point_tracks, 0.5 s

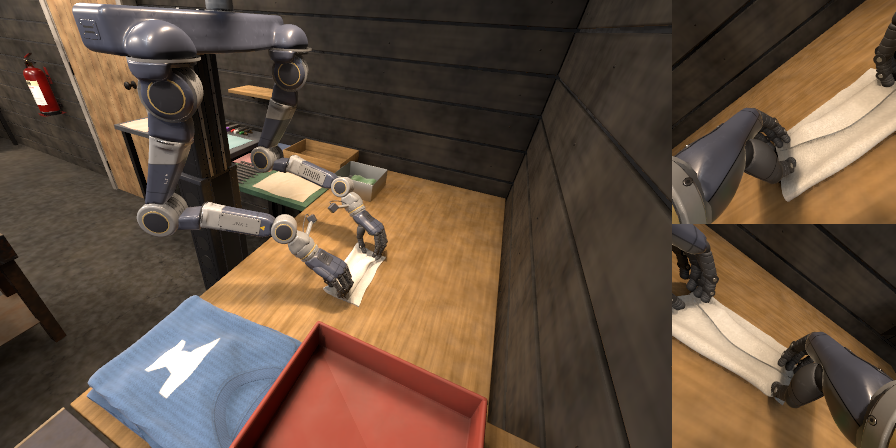R 4 179 895, 14 79 60, 93 11 -36, 26, tips 16 27 124, 21 68 125, 4 69 125, -13 69 122, -27 71 109. L 114 94 1034, 2 92 39, -83 -20 52, 24, tips 15 -28 124, 21 -67 125, 4 -67 125, -13 -67 121, -28 -69 109. Base. Camera 1469, 5 -83 -55
0: (330.3, 254.3, 0.824)
1: (329.0, 282.7, 0.904)
2: (343.7, 285.5, 0.887)
3: (0.016, 0.027, 0.124)
4: (0.021, 0.068, 0.125)
5: (0.004, 0.069, 0.125)
6: (-0.013, 0.069, 0.122)
7: (-0.027, 0.071, 0.109)
10: (369.2, 217.8, 0.988)
11: (362.8, 249.1, 1.046)
12: (374.3, 252.3, 1.023)
13: (0.015, -0.028, 0.124)
14: (0.021, -0.067, 0.125)
15: (0.004, -0.067, 0.125)
16: (-0.013, -0.067, 0.121)
17: (-0.028, -0.069, 0.109)
base: (0.000, 0.000, 0.000)

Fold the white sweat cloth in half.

0: (334.5, 255.7, 0.821)
1: (326.5, 282.4, 0.907)
2: (350.7, 288.0, 0.881)
3: (0.014, 0.007, 0.123)
4: (0.021, 0.076, 0.125)
5: (0.003, 0.082, 0.125)
6: (-0.013, 0.078, 0.122)
7: (-0.027, 0.078, 0.109)
10: (371.8, 219.0, 0.984)
11: (361.3, 249.0, 1.049)
12: (378.6, 254.3, 1.017)
13: (0.015, -0.015, 0.124)
14: (0.021, -0.073, 0.125)
15: (0.004, -0.078, 0.126)
16: (-0.013, -0.073, 0.121)
17: (-0.027, -0.075, 0.109)
